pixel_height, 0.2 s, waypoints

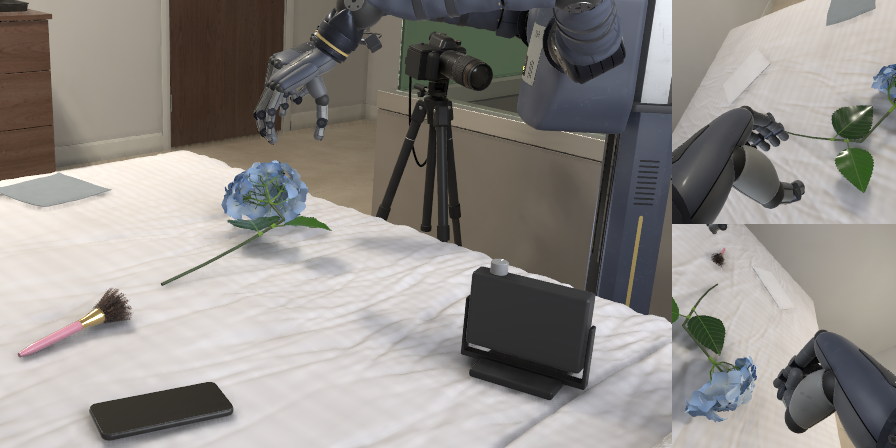R -83 346 1700, -26 96 -3, -76 -23 -60, 0, tips 21 44 80, 17 47 124, 6 43 74, -10 40 66, -23 39 60. L -49 324 1420, 7 100 0, 100 -7 4, 55, tips 15 -12 124, 21 -82 125, 4 -82 125, -12 -82 122, -27 -84 109. Camera 547, 1 31 95, 100 -5 0

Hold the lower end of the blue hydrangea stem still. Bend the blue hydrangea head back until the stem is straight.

R279115199501483507500t501500500i499501501m500500500r500500500l500500500 L269139209501499499500t500500500i500500500r500500500
